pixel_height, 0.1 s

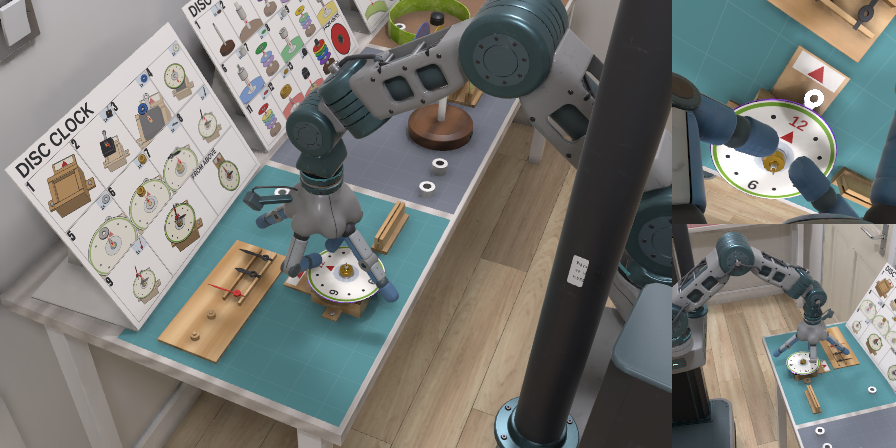R -23 863 848, 0 100 0, 63 0 78, 18, tips 0 -18 127, 124 0 138, 0 18 127, -124 0 138. Base. Camera 920, 0 68 73, 100 1 0

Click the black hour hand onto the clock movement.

R312262056500457500501t500500500i500500501m500500500r501500500 B500500500
